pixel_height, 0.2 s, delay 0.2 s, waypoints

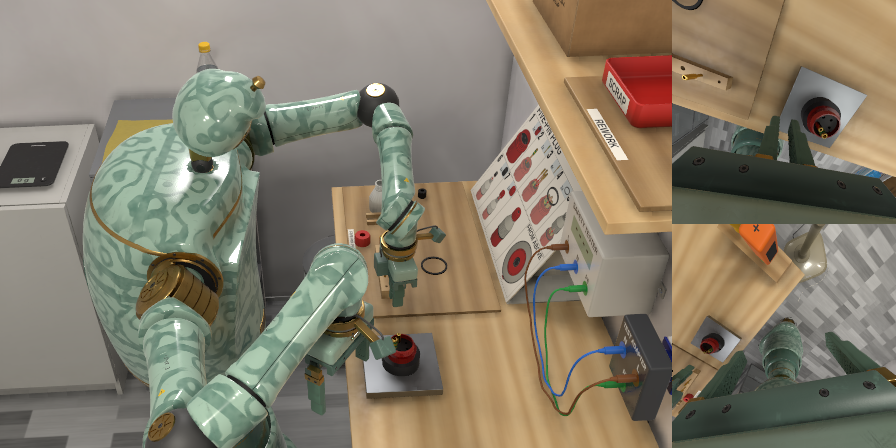R -10 904 758, 0 100 0, -55 0 -84, 110. L 100 1091 1122, -1 100 0, 20 0 -98, 14. Base. Camera 1216, -1 63 78, 100 2 0

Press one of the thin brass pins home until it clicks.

R340377312500500500500 L398319113500478500500 B500500500
